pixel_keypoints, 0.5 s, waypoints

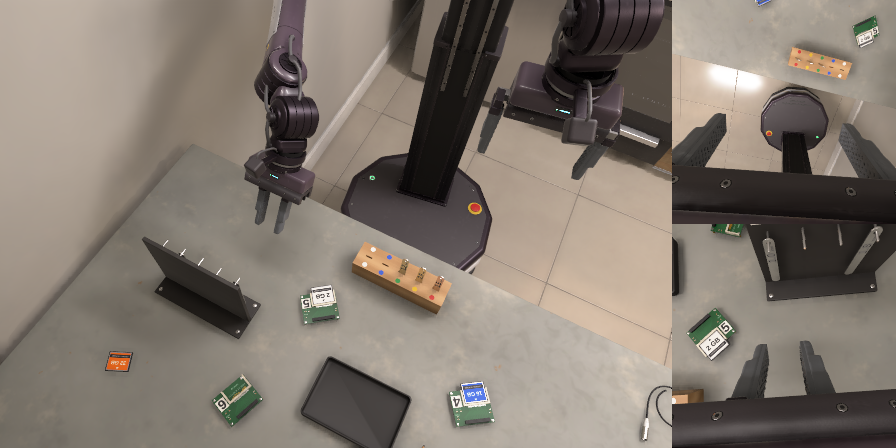R -122 -4 940, -25 81 53, -88 -42 22, 30. L 249 -88 651, -2 50 87, -94 -30 15, 110. Base. Camera 962, 2 -50 -87

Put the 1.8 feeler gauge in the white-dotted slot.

R374411506 L732293500 B500500500
